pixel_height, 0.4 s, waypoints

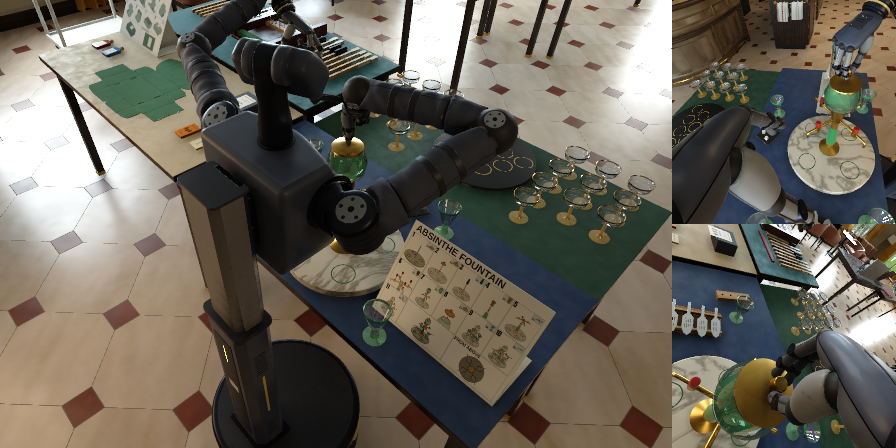R 48 748 1105, 0 100 3, 2 -3 100, 14, tips 16 32 124, 25 62 126, 6 60 125, -10 43 56, -22 42 51. L -103 672 1393, -12 87 -48, -97 0 25, 96, tips 15 10 123, 24 -104 125, 6 -104 125, -10 -40 66, -21 -39 59. Base. Camera 1193, 1 70 72, 100 -2 0

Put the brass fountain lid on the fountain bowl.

R348133451499500502514t500493500i499507500m500508500r500497503l500499504 L297058521500501500499t500500500i500500500m500500500l500500500 B500500500
